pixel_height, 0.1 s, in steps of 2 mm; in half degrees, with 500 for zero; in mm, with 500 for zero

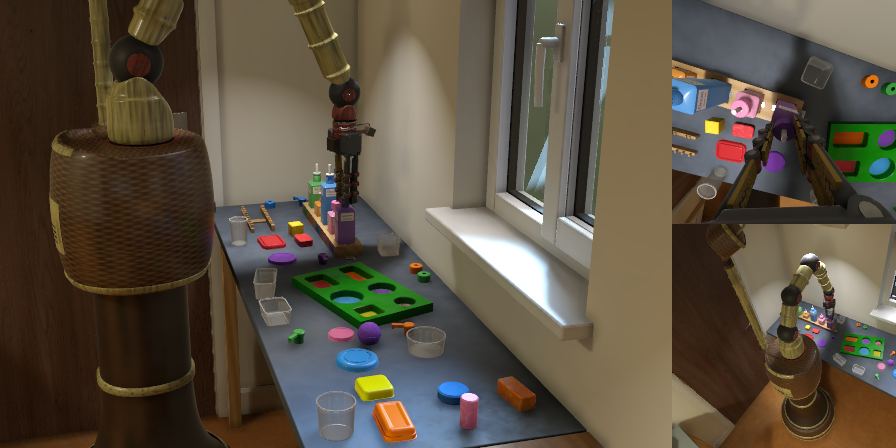R 20 690 2314, 0 100 0, 56 0 -83, 31. Camera 1633, 0 32 95, 100 0 0

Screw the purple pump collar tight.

R344194471500501500515
